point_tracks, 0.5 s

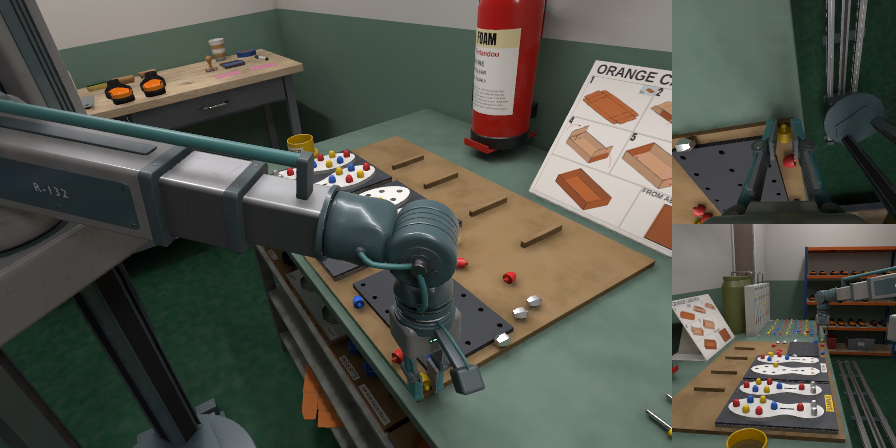R 118 209 560, 12 83 54, -94 28 -22, 17. Base. Camera 525, -12 -83 -54
0: (423.4, 316.3, 0.495)
1: (436.3, 375.9, 0.564)
2: (411.6, 385.9, 0.556)
base: (0.000, 0.000, 0.000)

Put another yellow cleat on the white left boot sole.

0: (477.4, 255.9, 0.510)
1: (484.8, 322.7, 0.575)
2: (472.3, 328.5, 0.571)
